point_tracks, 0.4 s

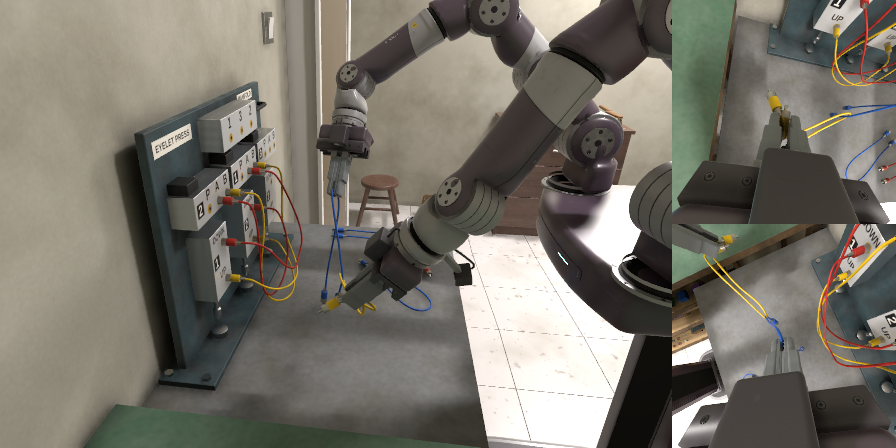R -1 -66 877, -18 98 -12, -93 -13 33, 3. L 29 104 672, -59 58 57, 23 -56 80, 13. Base. Camera 592, 0 -91 -42
0: (345.7, 129.6, 0.891)
1: (340.1, 189.4, 0.873)
2: (329.0, 188.1, 0.881)
10: (409.6, 248.9, 0.604)
11: (356.4, 285.8, 0.685)
12: (352.2, 300.8, 0.659)
base: (0.000, 0.000, 0.000)

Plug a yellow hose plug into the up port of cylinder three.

0: (345.7, 129.6, 0.891)
1: (339.3, 189.3, 0.873)
2: (329.6, 188.2, 0.880)
10: (409.6, 248.8, 0.604)
11: (355.6, 288.5, 0.680)
12: (353.0, 297.7, 0.664)
